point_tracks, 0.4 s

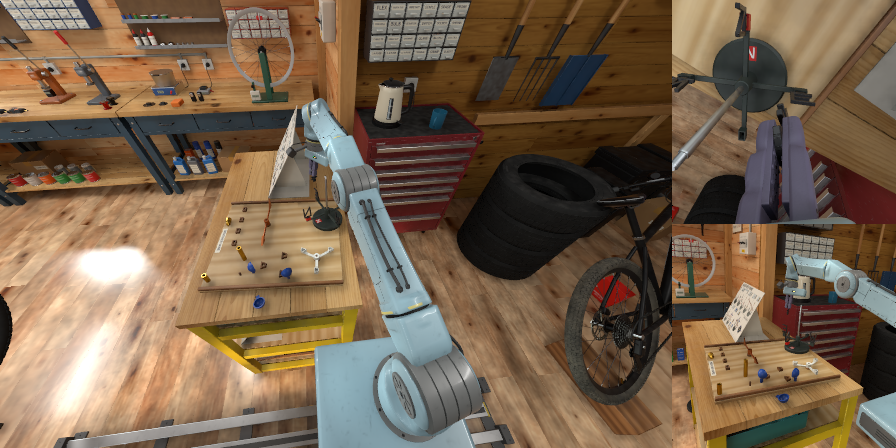R -87 -193 828, -14 78 62, -76 -48 43, 4. Base. Camera 708, 0 -67 -74
0: (314.3, 138.0, 0.754)
1: (313.8, 172.0, 0.823)
2: (309.3, 169.5, 0.833)
base: (0.000, 0.000, 0.000)

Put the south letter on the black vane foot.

0: (313.8, 138.2, 0.754)
1: (313.1, 171.9, 0.824)
2: (309.2, 169.9, 0.832)
base: (0.000, -0.098, 0.000)
